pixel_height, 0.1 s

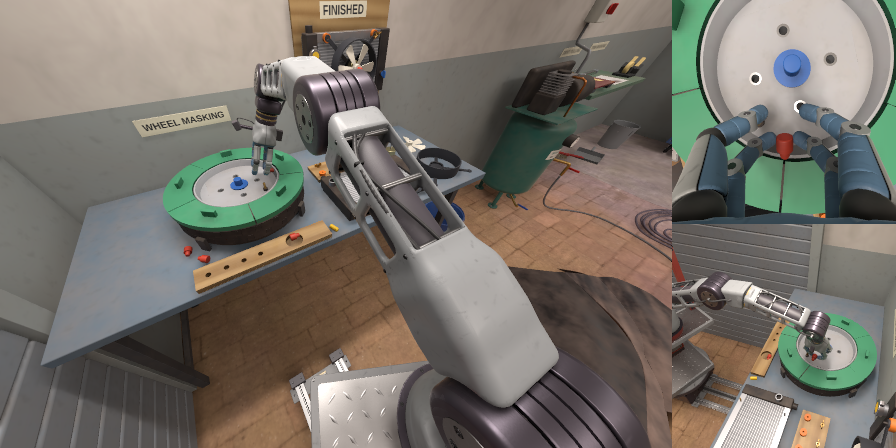R -253 409 655, -31 94 -15, -30 5 95, 34, tips 18 -25 147, 18 25 147, -18 18 148, -18 -17 147. Base. Camera 551, 0 72 69, 100 0 0

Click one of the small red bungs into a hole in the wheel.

R259167145490503531499t500499500i500500500m500496499r500504499 B500500500
